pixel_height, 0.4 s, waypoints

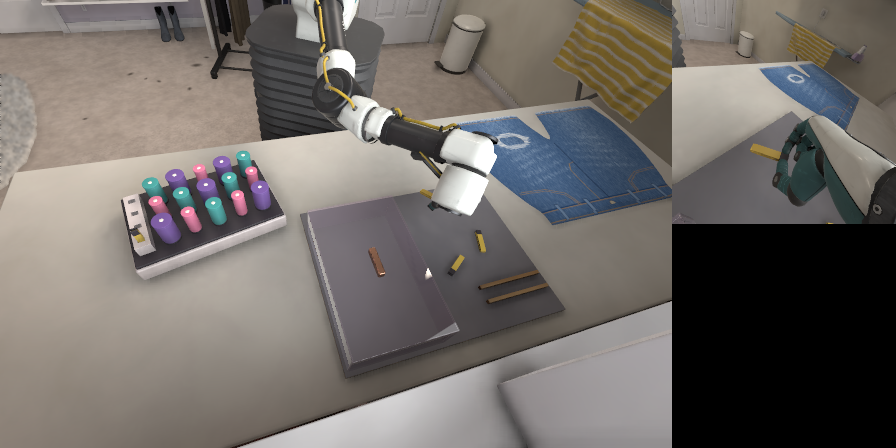R 288 556 468, -9 97 24, 76 -8 64, 1, tips 18 34 106, 19 57 108, 7 44 67, -9 40 60, -20 39 54. Base. Camera 621, 6 82 57, 100 -8 0

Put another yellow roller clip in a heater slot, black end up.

R453198100480480472499t500504498i501496498m500500497r499501497l500501497 B500500500
